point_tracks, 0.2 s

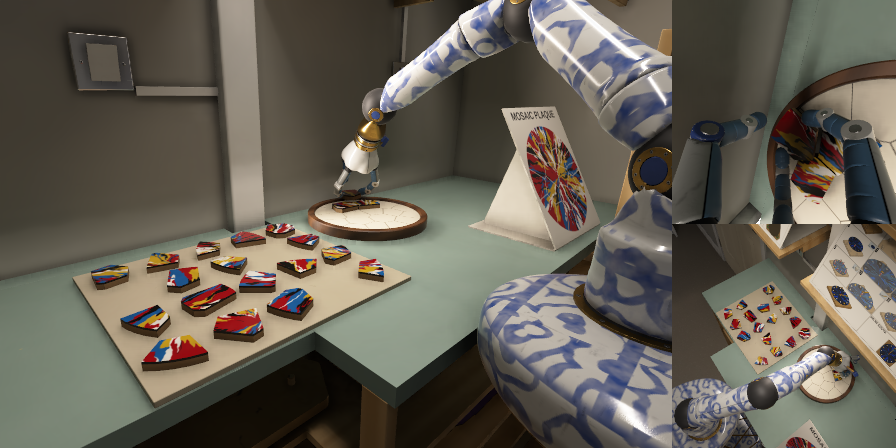R 35 -95 1018, -23 61 76, 32 79 -53, 49, tips 0 -31 145, 29 15 146, -30 15 146. Base. Camera 294, 1 -95 -32
0: (361.3, 151.9, 0.926)
1: (344.0, 176.7, 1.036)
2: (352.9, 196.2, 1.000)
3: (0.000, -0.031, 0.145)
4: (0.029, 0.015, 0.146)
5: (-0.030, 0.015, 0.146)
base: (0.000, 0.000, 0.000)

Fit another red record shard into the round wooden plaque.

0: (361.5, 154.4, 0.928)
1: (345.1, 181.2, 1.033)
2: (352.1, 196.4, 1.005)
3: (0.000, -0.030, 0.145)
4: (0.023, 0.014, 0.145)
5: (-0.024, 0.014, 0.145)
